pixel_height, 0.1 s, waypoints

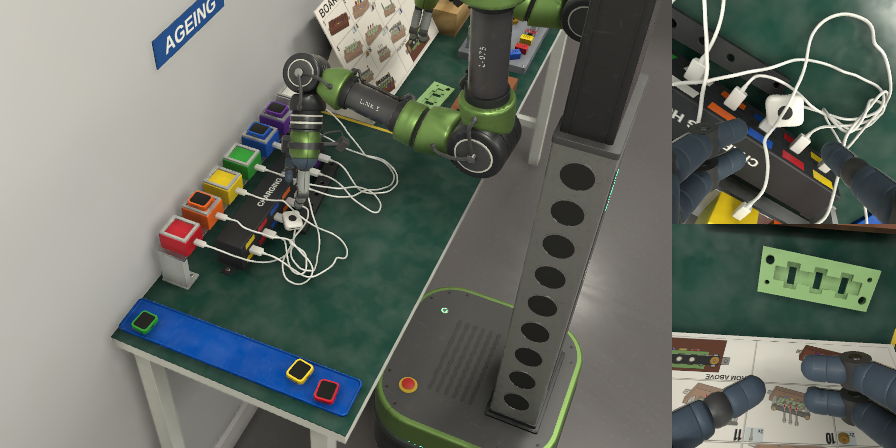R 194 1135 1700, -8 100 2, -28 0 -96, 22, tips 0 -20 130, 12 19 131, -12 19 131. L -79 1158 1209, -16 99 2, 14 4 -99, 52, tips 0 35 146, 12 -34 147, -12 -34 147. Base. Camera 1292, 0 72 69, 100 0 0

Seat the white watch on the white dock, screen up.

R420033157499500500499t500500500i500500500m500500500 L292198129512477503499t500501500i500500500m500500500 B500500500
